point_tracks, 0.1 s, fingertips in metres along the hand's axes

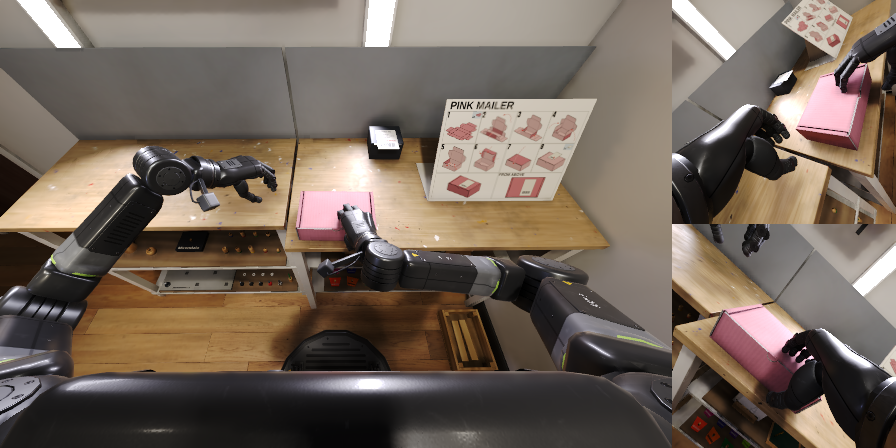R 28 22 619, -9 22 97, -23 -95 19, 71, tips 15 7 125, 21 91 125, 4 94 124, -12 87 122, -27 86 110. L -185 -82 581, 19 39 90, -70 70 -16, 30, tips 15 -24 125, 21 -69 125, 4 -70 125, -12 -70 122, -28 -72 109. Base. Head 0 54. Camera 586, 0 -56 -83
0: (352.4, 221.3, 0.502)
1: (349.1, 247.0, 0.610)
2: (341.4, 215.5, 0.627)
3 thumb: (0.015, 0.007, 0.125)
4 index: (0.021, 0.091, 0.125)
5 middle: (0.004, 0.094, 0.124)
6 ring: (-0.012, 0.087, 0.122)
7 little: (-0.027, 0.086, 0.110)
10: (236.7, 162.0, 0.473)
11: (256.5, 198.1, 0.577)
12: (270.9, 184.9, 0.585)
13 thumb: (0.015, -0.024, 0.125)
14 index: (0.021, -0.069, 0.125)
15 middle: (0.004, -0.070, 0.125)
16 ring: (-0.012, -0.070, 0.122)
17 little: (-0.028, -0.072, 0.109)
base: (0.000, 0.000, 0.000)
head: (-0.002, 0.944)

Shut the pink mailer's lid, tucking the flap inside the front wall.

0: (352.4, 219.4, 0.500)
1: (348.8, 244.4, 0.608)
2: (341.6, 215.1, 0.624)
3 thumb: (0.015, 0.010, 0.125)
4 index: (0.021, 0.085, 0.126)
5 middle: (0.004, 0.091, 0.125)
6 ring: (-0.012, 0.084, 0.122)
7 little: (-0.028, 0.087, 0.109)
10: (236.7, 161.9, 0.473)
11: (256.5, 198.0, 0.577)
12: (270.9, 185.0, 0.585)
13 thumb: (0.016, -0.025, 0.125)
14 index: (0.021, -0.070, 0.126)
17 little: (-0.027, -0.071, 0.109)
